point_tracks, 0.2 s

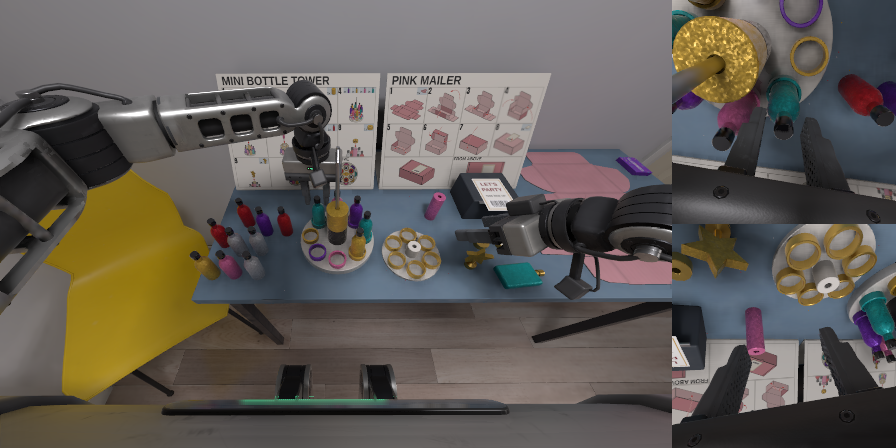R 267 8 425, -28 4 96, -89 36 -27, 61. L -44 -59 520, 0 61 80, -100 -4 3, 32. Base. Head 0 53. Camera 487, 0 -61 -80
0: (552.2, 225.2, 0.310)
1: (490.6, 219.6, 0.436)
2: (459.9, 235.2, 0.414)
10: (311.7, 153.7, 0.425)
11: (305.0, 197.4, 0.521)
12: (327.1, 198.1, 0.519)
base: (0.000, 0.000, 0.000)
head: (-0.002, 0.919)

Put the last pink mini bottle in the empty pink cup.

10: (310.9, 147.6, 0.413)
11: (304.3, 193.4, 0.509)
12: (326.9, 194.1, 0.508)
